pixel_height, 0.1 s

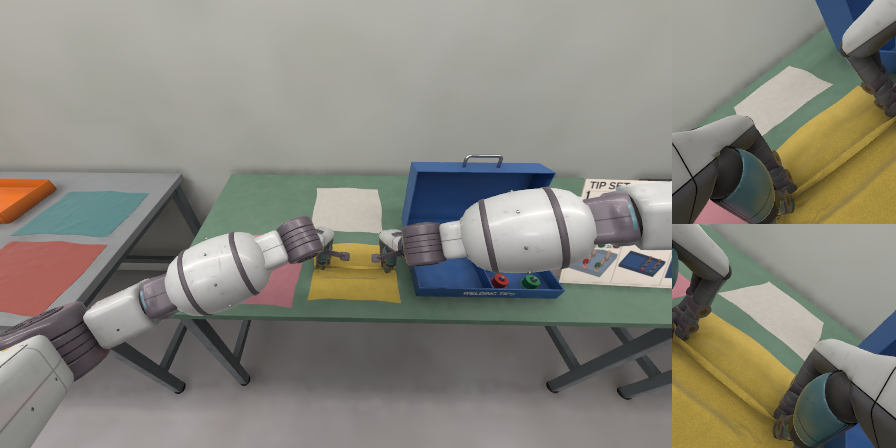R 153 624 469, 0 100 0, -9 0 100, 0, tips 19 47 154, 26 62 154, 6 60 154. L -37 623 479, 0 100 0, -16 0 -99, 0, tips 19 -48 154, 30 -62 155, 5 -61 155. Base. Head 0 44. Camera 645, 0 69 72, 100 0 0

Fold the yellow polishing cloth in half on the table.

R386260035500500499501t504528490i503482493m501493497 L322258036501499500501t505474490i499516493m501509496 B500500500
